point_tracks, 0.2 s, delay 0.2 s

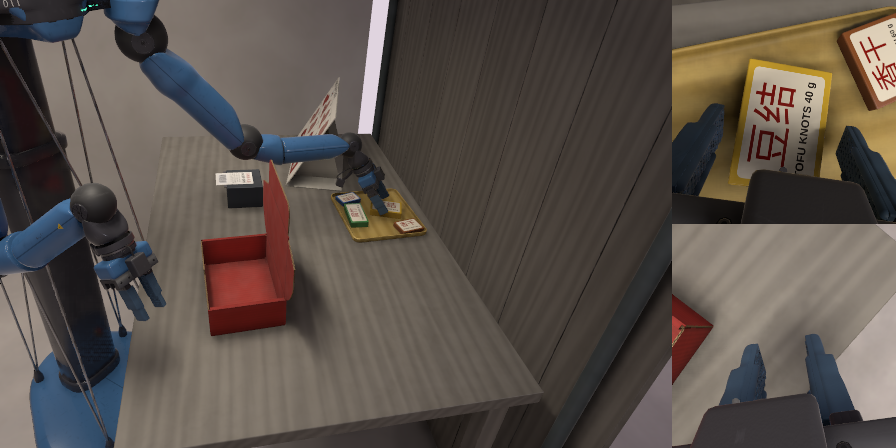R -360 162 946, 31 88 35, -46 46 -76, 34. L 153 -70 1573, 50 76 42, -12 54 -83, 90. Base. Camera 843, 8 -83 -56
0: (119.9, 253.2, 0.904)
1: (158.9, 298.6, 0.966)
2: (138.1, 315.1, 0.925)
10: (364.8, 171.3, 1.523)
11: (381.7, 210.1, 1.527)
12: (383.1, 192.8, 1.619)
base: (0.000, 0.000, 0.000)

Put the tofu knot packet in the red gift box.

0: (120.0, 253.2, 0.904)
1: (158.9, 298.7, 0.966)
2: (138.2, 315.2, 0.925)
10: (367.8, 175.8, 1.530)
11: (384.2, 214.5, 1.535)
12: (385.4, 197.0, 1.627)
